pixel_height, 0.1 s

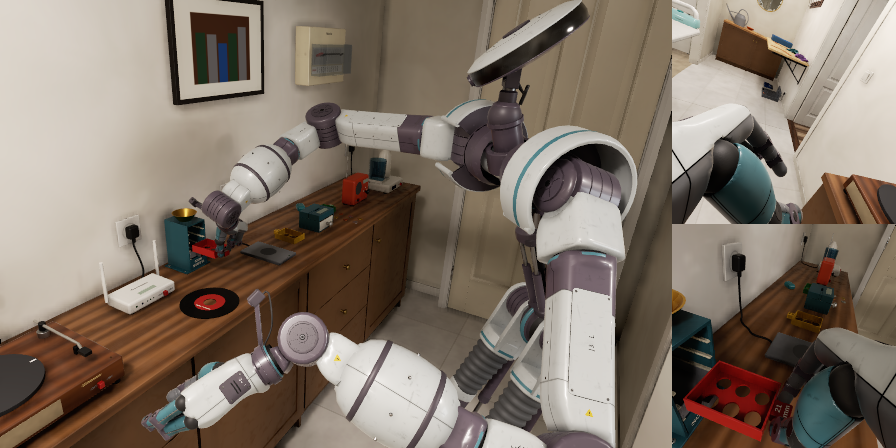R -326 669 1378, -30 94 17, 47 -1 88, 6, tips 22 40 153, 24 77 154, 9 56 79. L -250 573 592, -77 57 27, 33 0 94, 21, tips 21 -29 153, 22 -87 155, 8 -54 93. Base. Camera 771, 2 38 93, 100 -5 0

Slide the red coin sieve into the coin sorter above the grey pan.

R223249103501499500494t503515495i502485495m500500500 L164407198500500500499t500500500i500500500m500500500 B500500500
